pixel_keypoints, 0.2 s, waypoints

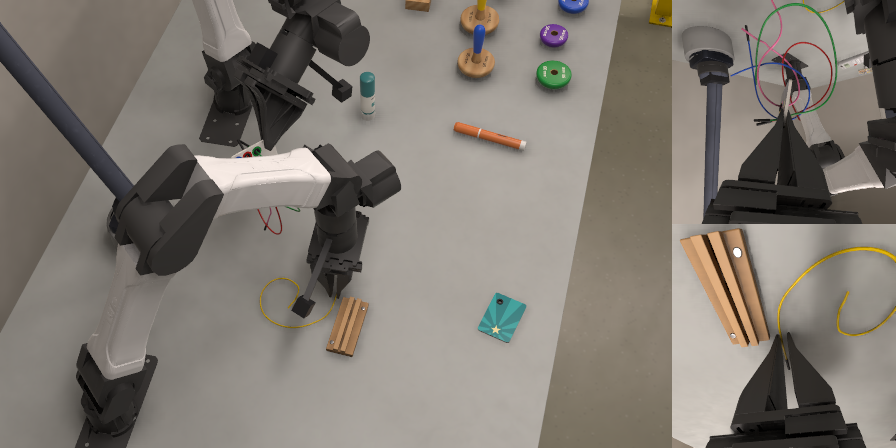R -2 101 1472, 5 51 86, -97 -16 16, 9. L -93 -117 1395, -50 86 11, 57 41 -71, 2. Camera 1278, -4 -57 -82

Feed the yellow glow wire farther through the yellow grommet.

R493541500505600500490597500 L475265500437379501431373499
